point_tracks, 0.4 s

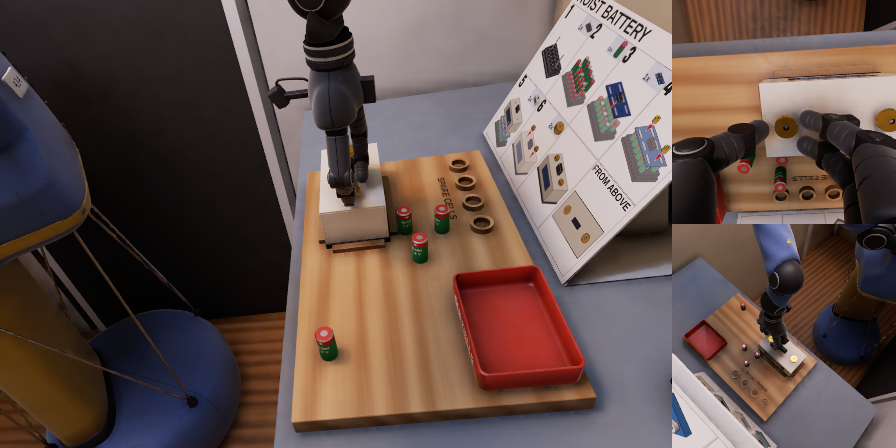R 20 -62 671, 15 76 64, 11 -65 75, 30, tips 0 -27 176, 15 25 178, -15 25 178. Base. Camera 515, -15 -76 -64
0: (336.9, 104.0, 0.595)
1: (347.2, 190.4, 0.653)
2: (350.1, 170.2, 0.690)
3: (0.000, -0.027, 0.176)
4: (0.015, 0.025, 0.178)
5: (-0.015, 0.025, 0.178)
base: (0.000, 0.000, 0.000)

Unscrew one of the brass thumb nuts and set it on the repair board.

0: (335.3, 105.2, 0.597)
1: (335.0, 189.0, 0.663)
2: (360.0, 173.2, 0.683)
3: (0.000, -0.026, 0.176)
5: (-0.015, 0.024, 0.178)
